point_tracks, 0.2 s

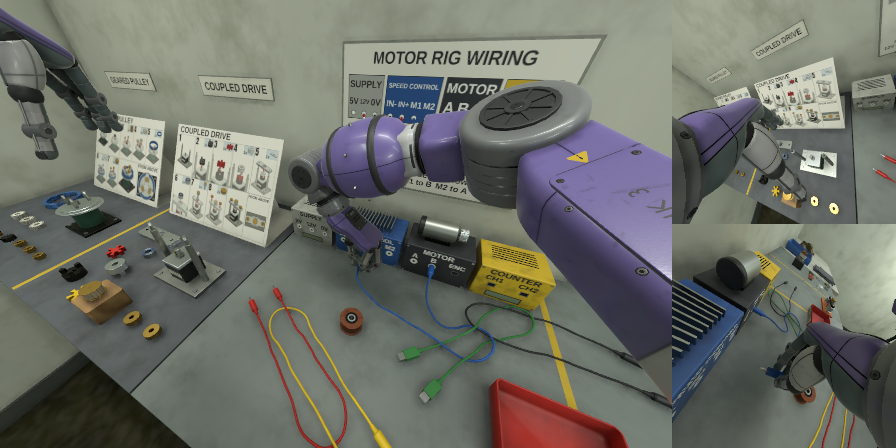R 55 85 495, 0 81 59, 85 31 -42, 6, tips 14 34 125, 24 55 126, 6 55 125, -10 43 56. L -327 -117 294, 0 80 60, 18 58 -79, 96, tips 15 12 123, 21 -106 124, 4 -106 125, -13 -107 122. Base. Camera 444, 0 -80 -59
0: (364.6, 216.5, 0.424)
1: (354.9, 259.7, 0.500)
2: (365.8, 264.3, 0.489)
3: (0.014, 0.034, 0.125)
4: (0.024, 0.055, 0.126)
5: (0.006, 0.055, 0.125)
6: (-0.010, 0.043, 0.056)
10: (0.2, 5.4, 0.223)
11: (44.6, 147.3, 0.248)
12: (109.1, 122.3, 0.340)
13: (0.015, 0.012, 0.123)
14: (0.021, -0.106, 0.124)
15: (0.004, -0.106, 0.125)
16: (-0.013, -0.107, 0.122)
base: (0.000, 0.000, 0.000)

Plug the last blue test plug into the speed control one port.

0: (368.5, 219.8, 0.457)
1: (360.2, 260.1, 0.532)
2: (367.7, 263.8, 0.523)
3: (0.016, 0.048, 0.121)
4: (0.022, 0.047, 0.123)
5: (0.006, 0.049, 0.122)
10: (-0.1, 5.2, 0.222)
11: (44.4, 147.3, 0.248)
12: (108.9, 122.3, 0.340)
